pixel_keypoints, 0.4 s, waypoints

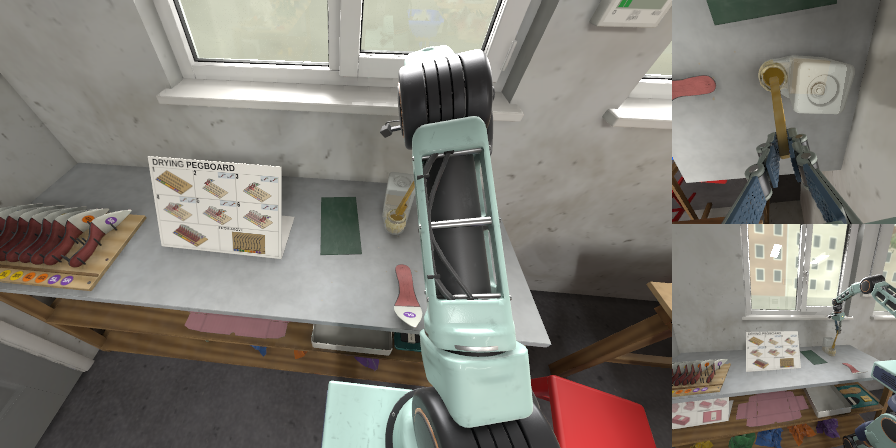R 252 -148 817, 26 61 75, -12 -75 65, 13. Base. Head 6 49. Camera 762, 0 -66 -75

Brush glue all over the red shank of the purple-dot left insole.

R581373496584427499581420492 B500500500 E499500
